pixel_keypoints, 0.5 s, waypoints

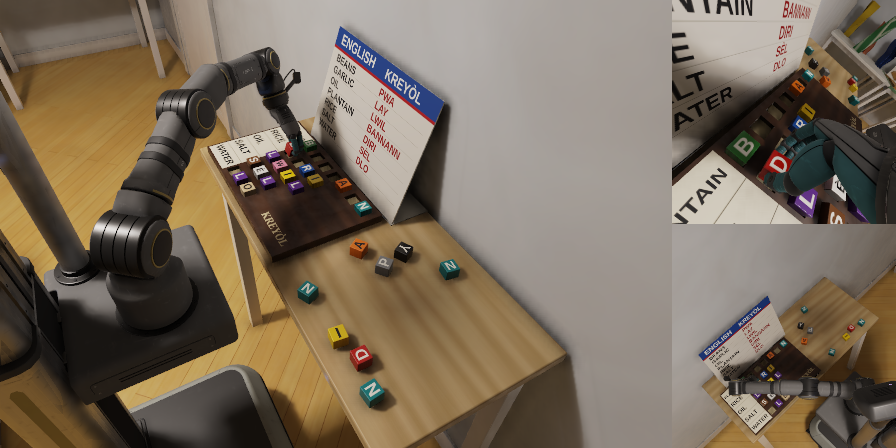R -108 -202 1229, 2 53 84, 45 75 -49, 26, tips 13 20 105, 18 58 105, 3 58 105. Base. Camera 755, 0 -72 -69

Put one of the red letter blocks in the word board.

R442333511453380504458390507t501512497i499493498m500497499 B500500500
